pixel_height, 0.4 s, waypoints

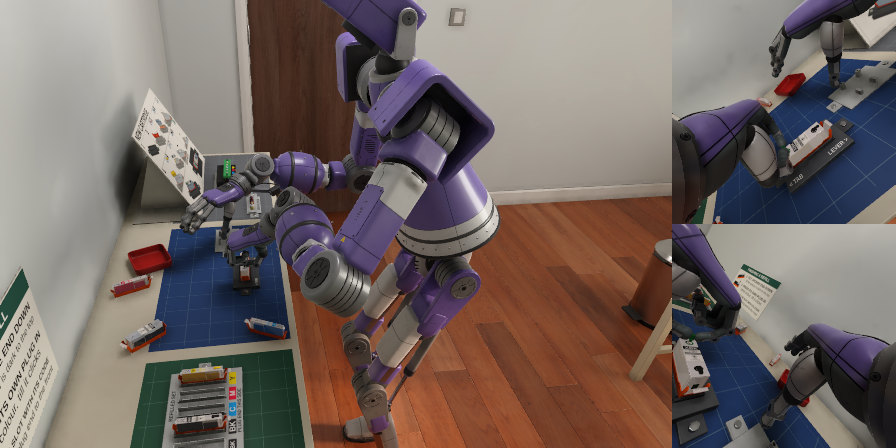R -296 694 1065, -35 84 -42, -54 -55 -64, 96, tips 15 -12 123, 21 106 124, 4 106 125, -13 107 122. L -195 729 969, -12 99 0, 99 12 0, 0, tips 17 -36 106, 19 -54 108, 7 -44 69, -10 -41 62. Base. Camera 773, 2 52 85, 100 -4 0

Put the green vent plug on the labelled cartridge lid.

Rt500500500 L242268041t500499500i500501500m500500500r500500501 B500500500
